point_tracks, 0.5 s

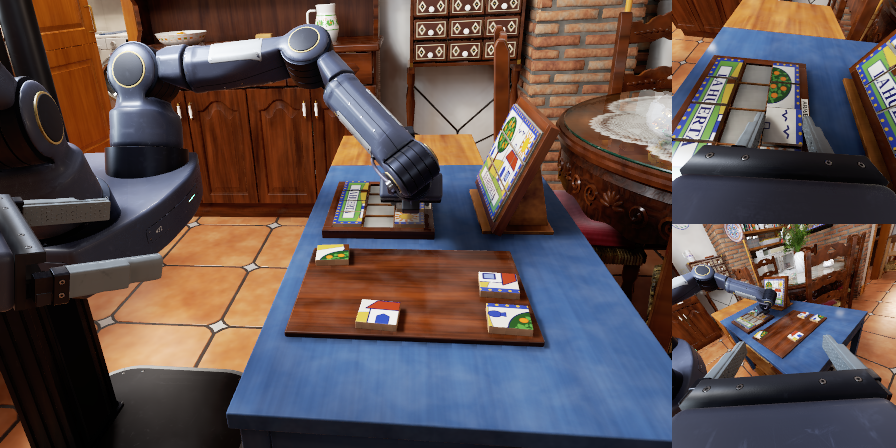R -194 11 465, 73 -9 68, 64 41 -64, 110. L 150 -49 1047, 13 18 98, 99 1 -13, 55. Base. Camera 435, -5 -91 -41
0: (-46.3, 252.8, 0.384)
1: (93.2, 207.1, 0.506)
2: (148.0, 269.7, 0.423)
10: (410.0, 183.7, 0.930)
11: (428.1, 198.7, 1.042)
12: (390.7, 198.5, 1.052)
base: (0.000, 0.000, 0.000)

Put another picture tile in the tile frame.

0: (-46.9, 252.6, 0.384)
1: (92.8, 207.0, 0.506)
2: (147.4, 269.3, 0.423)
10: (409.5, 186.8, 0.933)
11: (431.8, 201.2, 1.043)
12: (387.0, 201.0, 1.056)
